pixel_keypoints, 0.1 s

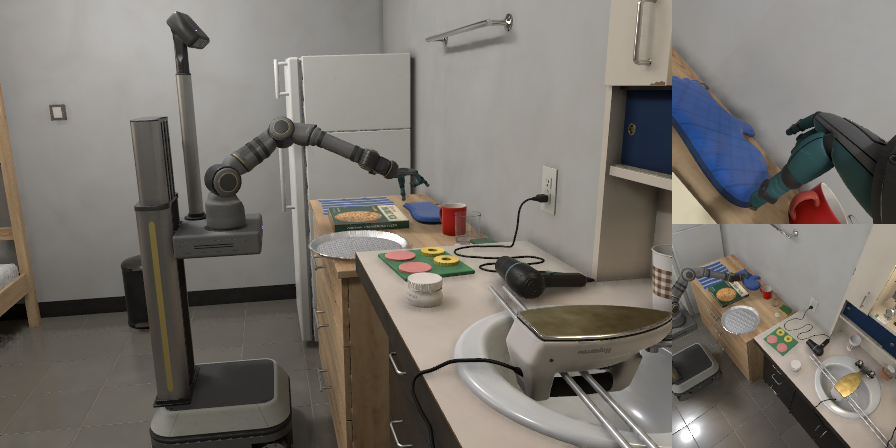R 282 -116 1998, 44 84 32, 86 -49 12, 61, tips 13 -10 103, 13 89 104, 5 37 62. Base. Camera 493, -3 -97 -24

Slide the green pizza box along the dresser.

R565414519570464519587450518t500500500i500500500m500500500 B500500500
